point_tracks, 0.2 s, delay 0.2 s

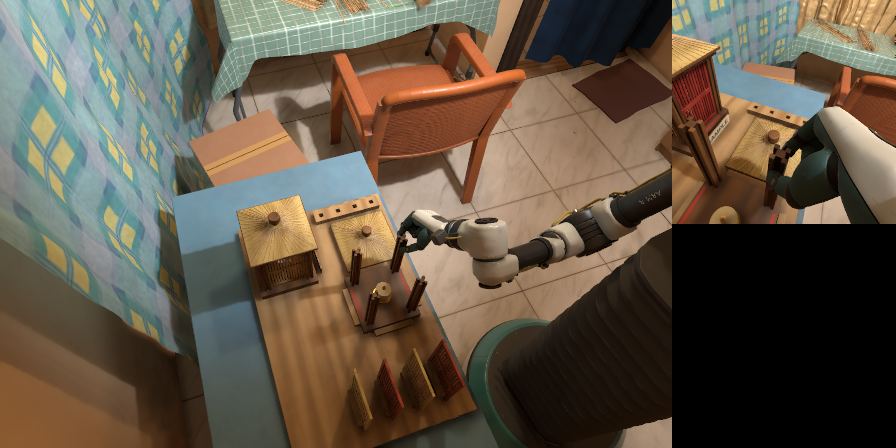R 156 45 1048, -48 54 69, -31 -84 44, 4, tips 18 33 124, 16 59 125, 7 45 62, -11 43 56, -21 36 57. Base. Camera 1100, 1 -53 -85
0: (434.7, 213.5, 0.966)
1: (404.0, 246.6, 1.043)
2: (400.1, 237.6, 1.054)
3: (0.018, 0.033, 0.124)
4: (0.016, 0.059, 0.125)
5: (0.007, 0.045, 0.062)
6: (-0.011, 0.043, 0.056)
7: (-0.021, 0.036, 0.057)
base: (0.000, 0.000, 0.000)

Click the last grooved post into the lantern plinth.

0: (434.6, 215.7, 0.976)
1: (403.8, 248.1, 1.052)
2: (400.4, 240.9, 1.061)
3: (0.018, 0.053, 0.116)
4: (0.020, 0.038, 0.117)
5: (0.006, 0.043, 0.067)
6: (-0.010, 0.041, 0.060)
7: (-0.020, 0.039, 0.056)
